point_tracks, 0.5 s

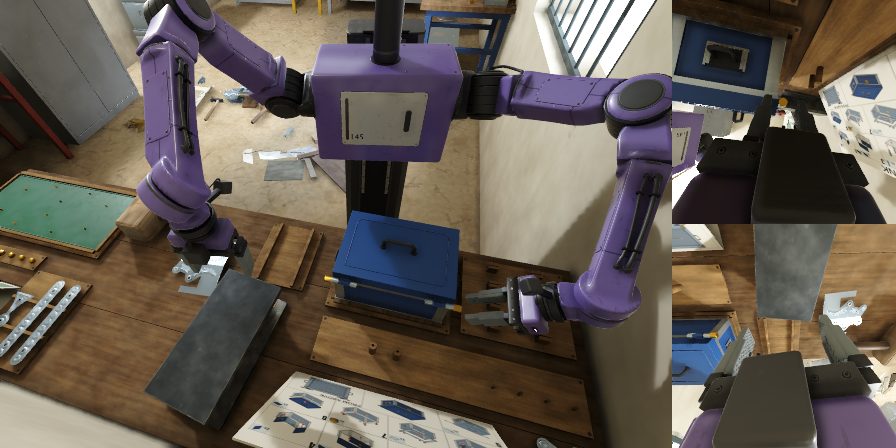R -221 81 615, 4 62 78, -99 -5 10, 94. L 281 173 646, -71 26 66, -27 76 -59, 34. Base. Camera 765, -4 -62 -78
0: (198.1, 227.1, 0.521)
1: (250.0, 266.7, 0.610)
2: (193.7, 262.8, 0.621)
10: (539.3, 302.4, 0.567)
11: (472.6, 320.4, 0.630)
12: (472.9, 296.0, 0.662)
base: (0.000, 0.000, 0.000)

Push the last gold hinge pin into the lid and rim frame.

0: (198.0, 226.5, 0.522)
1: (249.9, 266.1, 0.610)
2: (193.7, 262.3, 0.621)
10: (576.2, 284.8, 0.502)
11: (498.2, 319.6, 0.551)
12: (496.3, 269.7, 0.611)
